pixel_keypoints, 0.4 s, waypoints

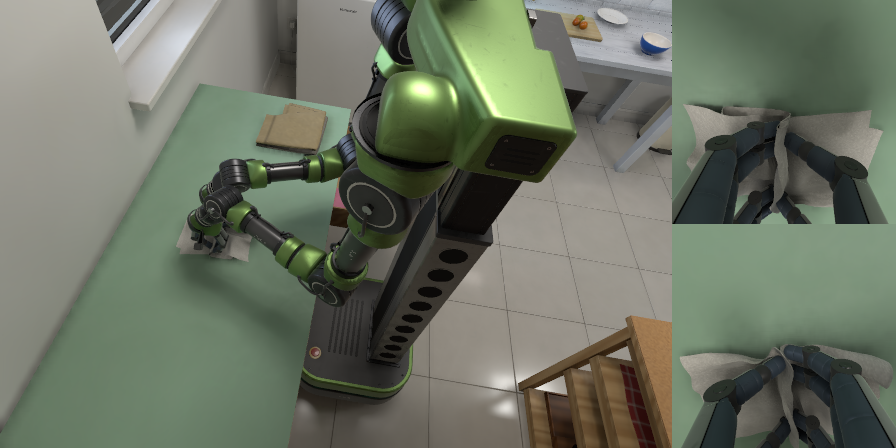R -353 -8 1229, -7 57 82, 99 16 -2, 0, tips 0 -7 142, 12 8 144, -12 9 144. L -366 65 1176, -7 57 82, -99 -16 2, 0, tips 0 8 141, 12 -9 144, -12 -8 144. Base. Camera 1190, 9 -57 -82

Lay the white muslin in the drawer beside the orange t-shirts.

R383401379386446389392447389t500513493i500489495m500489495 L371441372374484383382487383t500490495i500511495m500509496 B500500500
